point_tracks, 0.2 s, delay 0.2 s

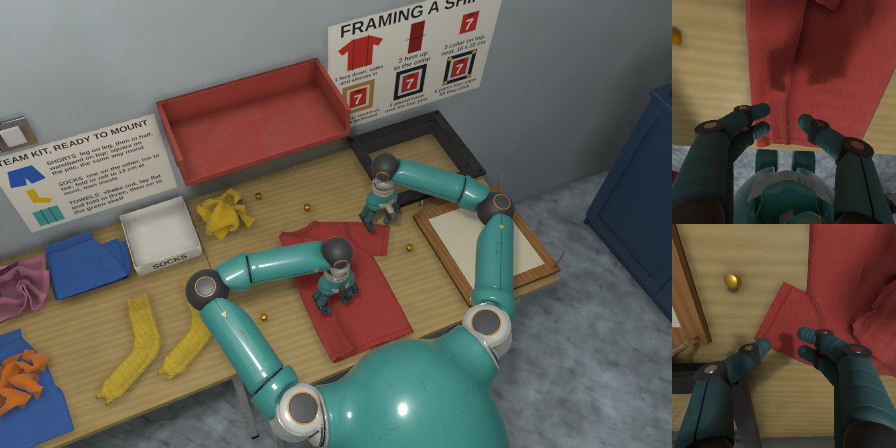R 124 -4 1742, -1 60 80, -91 33 -26, 29, tips 0 -24 145, 12 23 147, -12 23 147. L -1 203 1569, -2 59 81, 92 -32 25, 30, tips 0 24 145, 12 -23 147, -12 -23 146. Base. Camera 1491, 1 -59 -81
0: (381.2, 194.8, 1.647)
1: (385.8, 218.7, 1.749)
2: (370.5, 224.5, 1.736)
3: (0.000, -0.024, 0.145)
4: (0.012, 0.023, 0.147)
5: (-0.012, 0.023, 0.147)
10: (335.5, 277.6, 1.472)
11: (343.5, 298.3, 1.575)
12: (325.6, 305.1, 1.562)
13: (0.000, 0.024, 0.145)
14: (0.012, -0.023, 0.147)
15: (-0.012, -0.023, 0.146)
base: (0.000, 0.000, 0.000)

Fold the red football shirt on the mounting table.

0: (376.7, 192.5, 1.665)
1: (381.5, 216.2, 1.768)
2: (366.3, 221.8, 1.755)
3: (0.000, -0.023, 0.145)
5: (-0.012, 0.022, 0.147)
10: (349.6, 284.7, 1.463)
11: (356.8, 304.9, 1.566)
12: (338.8, 311.8, 1.554)
13: (0.000, 0.024, 0.146)
14: (0.012, -0.023, 0.146)
15: (-0.012, -0.024, 0.146)
